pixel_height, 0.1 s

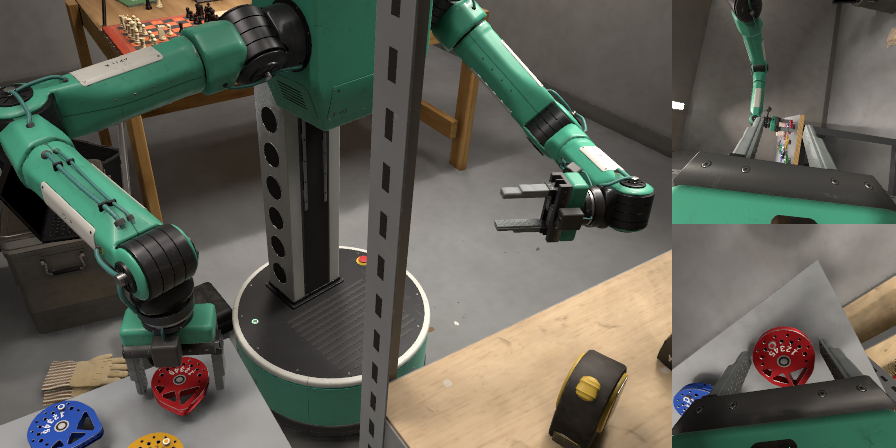R -210 640 534, -2 100 0, 100 2 8, 93. L 283 551 820, -100 0 -6, 0 100 0, 54. Camera 666, 0 58 82, 100 0 0

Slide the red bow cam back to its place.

R179377032 L505208115
